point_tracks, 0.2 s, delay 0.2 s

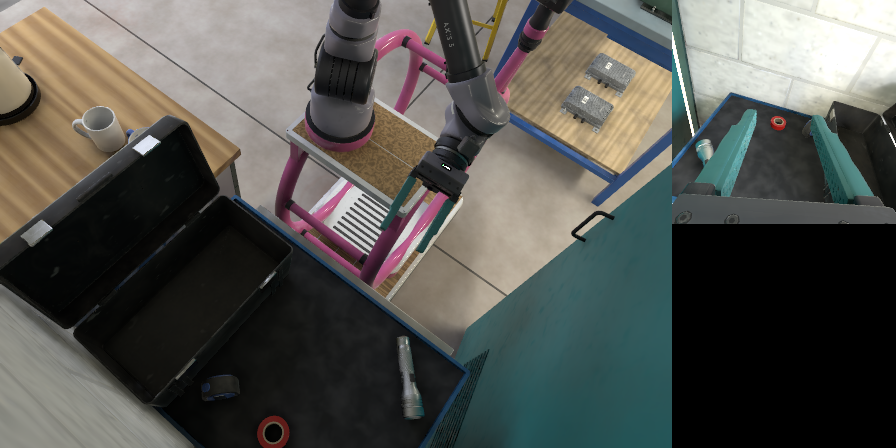R 112 17 796, -53 84 -13, -85 -53 3, 58. Camera 2014, 8 -45 -89
0: (440.0, 172.9, 0.812)
1: (423.9, 245.9, 0.795)
2: (383.3, 220.8, 0.798)

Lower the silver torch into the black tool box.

0: (434.7, 213.0, 0.837)
1: (430.3, 284.9, 0.849)
2: (389.1, 270.2, 0.841)
